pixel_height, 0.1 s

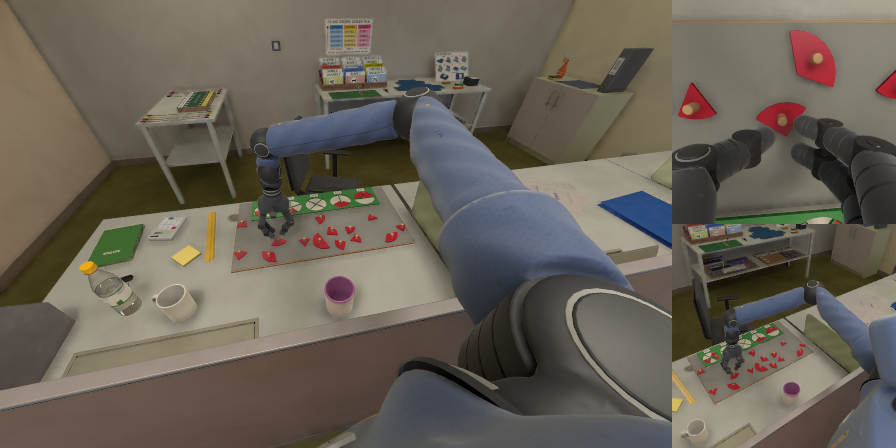R -232 669 699, -7 100 -1, -99 -7 -12, 16, tips 0 -20 177, 15 18 178, -15 18 178. Base. Head -34 42. Camera 735, 0 67 74, 100 0 0

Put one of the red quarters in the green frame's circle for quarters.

R276232057500500500499t500500500i500501500m500500500 B500500500 E501500
